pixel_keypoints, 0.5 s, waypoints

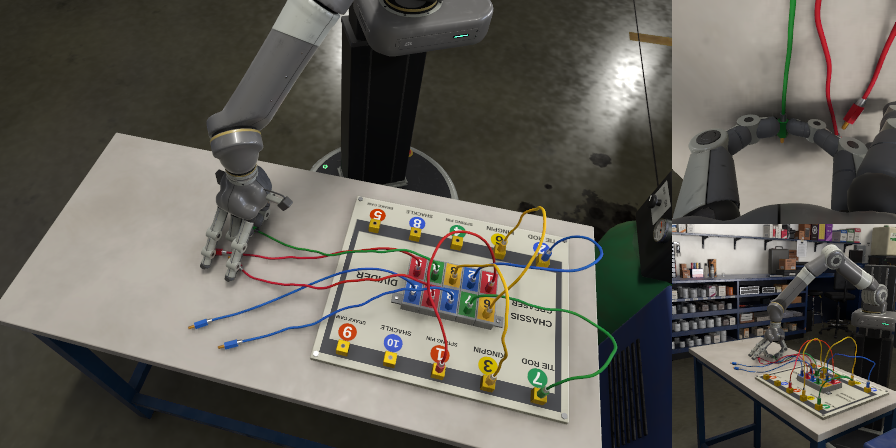R -181 12 1098, -2 60 80, -47 70 -54, 7, tips 0 -17 158, 30 124 157, 0 13 161, -30 124 157. Base. Camera 919, 0 -56 -83

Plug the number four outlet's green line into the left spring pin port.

R409450495419499494413509497t500504498i500492508m500493497r500491508
